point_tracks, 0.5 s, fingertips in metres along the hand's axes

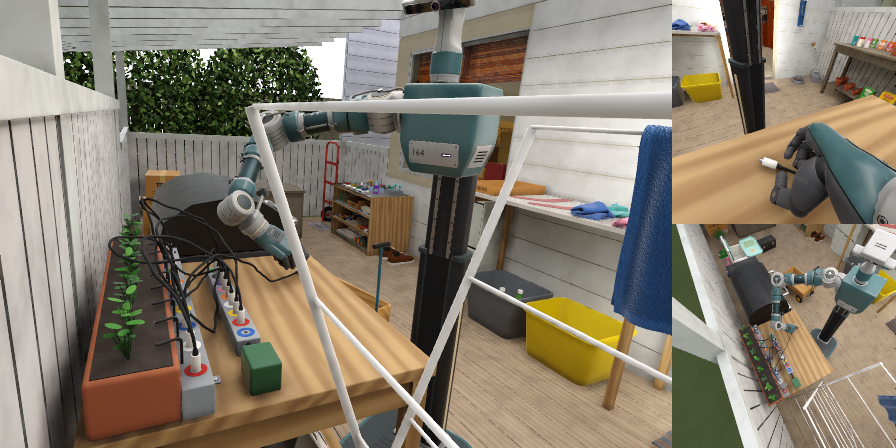R -121 108 1122, 12 73 67, 94 14 -32, 10, tips 17 29 106, 17 65 108, 7 44 74, -10 40 66, -21 39 60. Base. Camera 421, 6 -97 -25
0: (281.5, 231.1, 1.041)
1: (285.8, 261.7, 1.127)
2: (295.7, 263.6, 1.117)
3 thumb: (0.017, 0.029, 0.106)
4 index: (0.017, 0.065, 0.108)
5 middle: (0.007, 0.044, 0.074)
6 ring: (-0.010, 0.040, 0.066)
7 little: (-0.021, 0.039, 0.060)
base: (0.000, 0.000, 0.000)

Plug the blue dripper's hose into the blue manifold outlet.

0: (288.3, 241.9, 1.067)
1: (291.9, 271.0, 1.153)
2: (301.6, 272.9, 1.143)
3 thumb: (0.018, 0.029, 0.106)
7 little: (-0.021, 0.039, 0.059)
